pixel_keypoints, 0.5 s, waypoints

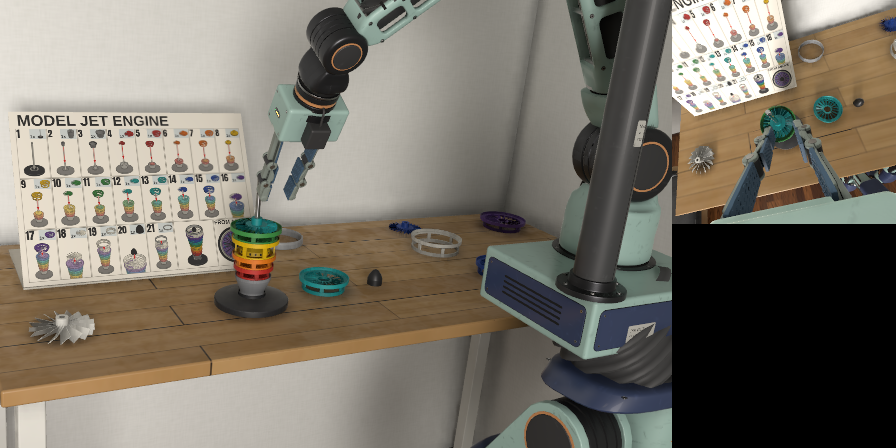R -89 -59 1259, -32 66 68, 88 -5 47, 34. Base. Camera 1300, 10 -95 -30

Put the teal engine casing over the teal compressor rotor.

R496358513446440513514443518 B500500500
